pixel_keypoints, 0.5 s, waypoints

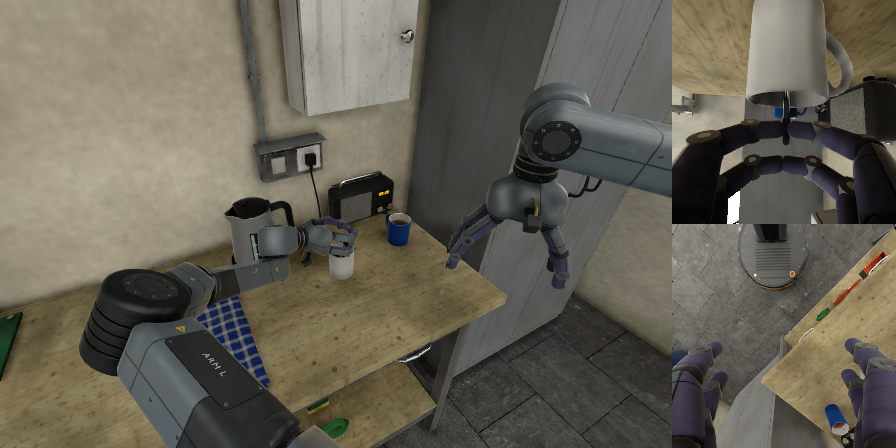R 303 71 605, 2 82 57, -95 -16 26, 151, tips 22 -87 176, 22 87 176, -22 87 176, -22 -87 176. L 42 33 1018, 75 -3 66, -60 -45 66, 2, tips 22 12 156, 22 -9 156, -22 -9 155, -22 7 155. Camera 748, -2 -82 -57

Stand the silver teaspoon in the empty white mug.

R684473500 L482518500509511503516518497t500503500i500498500m500498500r500502500
